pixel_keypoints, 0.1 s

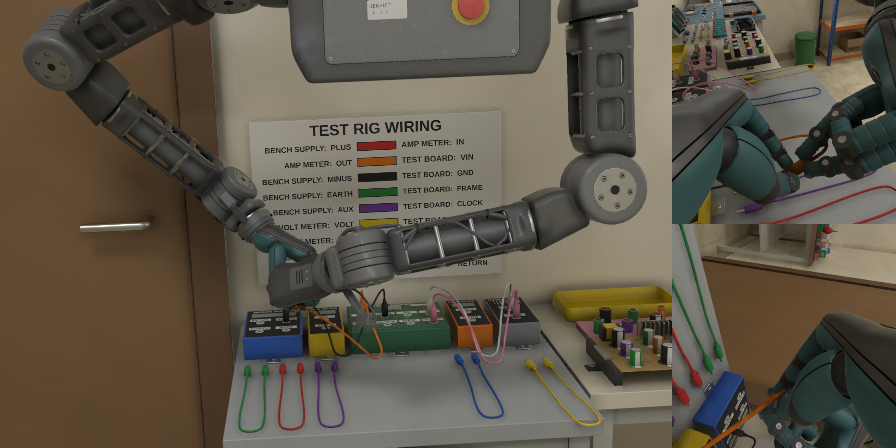R -65 127 1496, -1 29 96, -100 6 -3, 0, tips 15 37 125, 16 54 126, 7 43 70, -10 40 62. L -65 127 1526, 6 96 -28, -100 5 -4, 0, tips 15 -36 124, 16 -58 126, 6 -45 63, -10 -43 55. Base. Camera 610, -4 -97 -23

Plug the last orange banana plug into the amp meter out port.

R456591500467616500451618500t500505499i501493498m500501498r500501499 L456510500453616500465615500t501495499i501506498m500500500r500500500 B500500500
